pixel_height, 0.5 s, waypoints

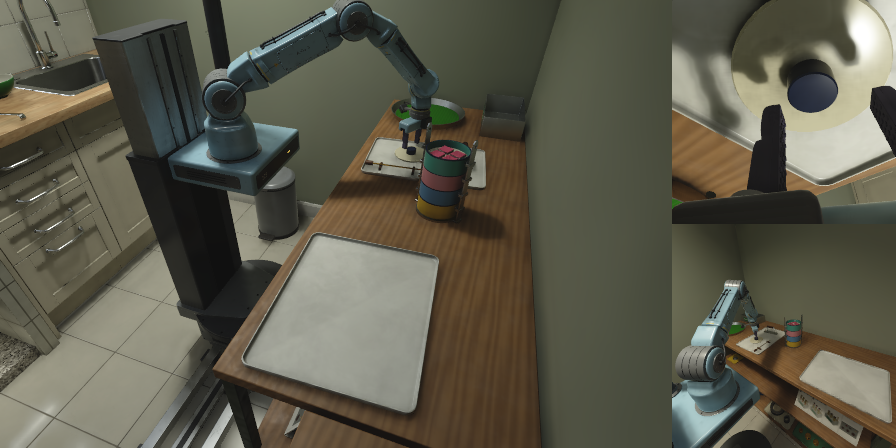R 279 602 1258, 0 100 1, -77 1 -64, 52. Camera 659, 0 61 79, 100 0 0

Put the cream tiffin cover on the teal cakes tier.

R414147029
